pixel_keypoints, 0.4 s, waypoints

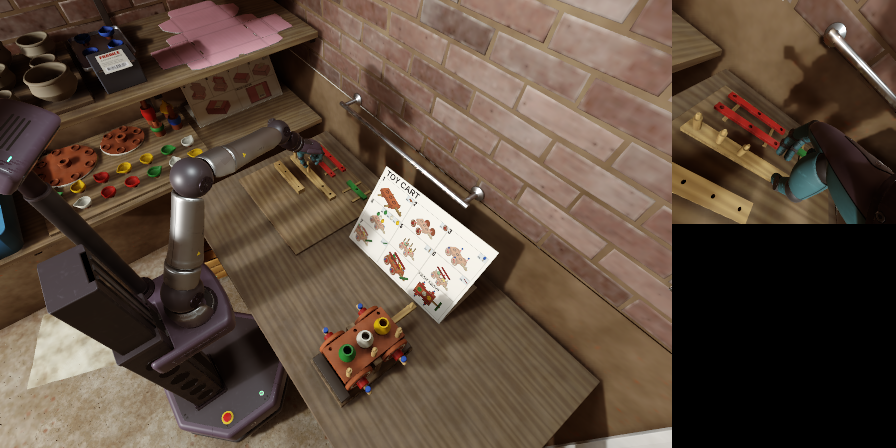R -96 -230 1323, 1 59 81, 82 -47 33, 26, tips 15 27 124, 24 67 125, 6 67 125, -10 41 66, -22 39 60. Base. Camera 1865, -1 -59 -81

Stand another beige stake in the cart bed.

R468367550465407545477399548t500500500i500501500m500500500r500500500l500500500 B500499500
